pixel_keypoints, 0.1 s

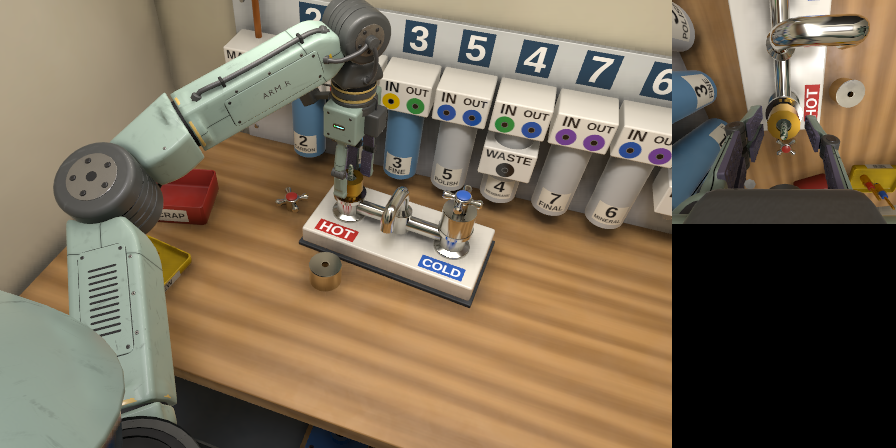R 23 -78 864, -1 69 72, -47 63 -61, 54. Camera 689, 1 -69 -72

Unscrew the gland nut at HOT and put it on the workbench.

R516333501533416490493438512
